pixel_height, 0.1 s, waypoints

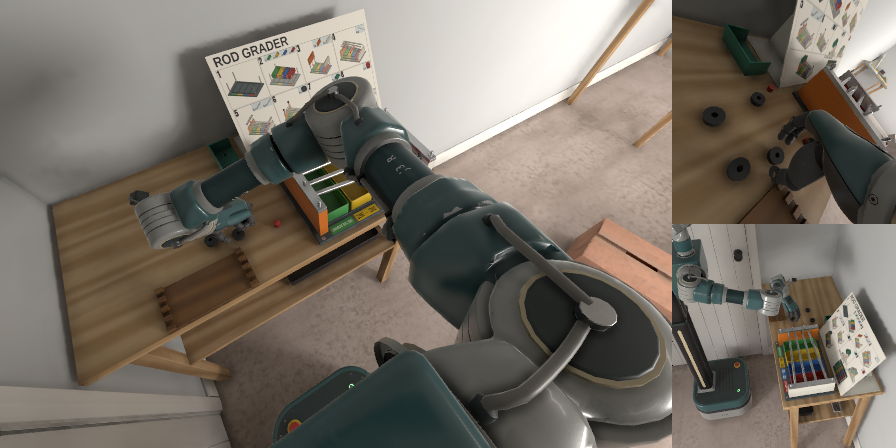R -234 595 347, 0 100 0, 47 0 88, 42, tips 15 18 124, 24 76 126, 7 76 125, -10 40 66, -21 39 59. Base. Head -32 59. Camera 628, 0 85 52, 100 0 0

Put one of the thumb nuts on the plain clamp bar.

R236231020500500500501t500500500i500500500m500500500r500501499l500500500 B500500500
